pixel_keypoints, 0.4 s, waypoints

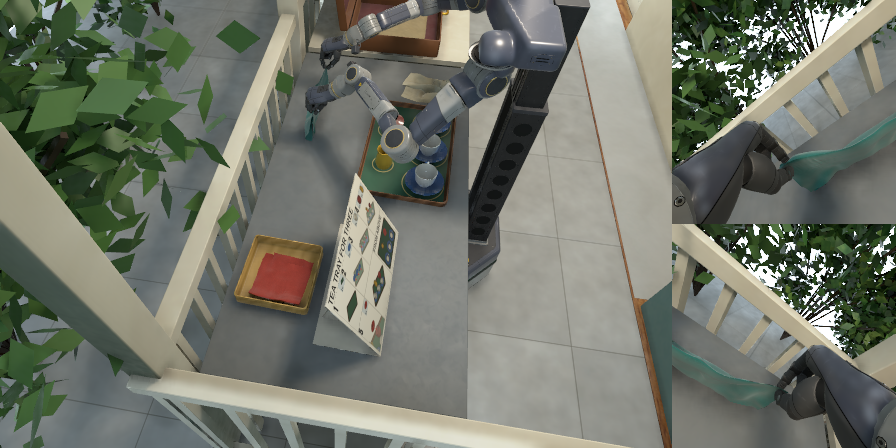R -36 -615 1815, -22 52 82, -96 -27 -9, 0, tips 15 40 123, 17 54 124, 6 45 63, -10 43 56, -22 42 51. L -80 -405 1669, -21 53 82, 96 26 8, 0, tips 15 -39 124, 16 -54 125, 7 -45 63, -10 -43 56, -22 -42 51. Base. Camera 1270, 0 -57 -82

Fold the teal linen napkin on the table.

R496224499492265499487262499t501506498i501494498m500500501r500500500l501500500 L483292500480332500474329500t501491497i501508497m500500500r500500500l500500500 B500500500
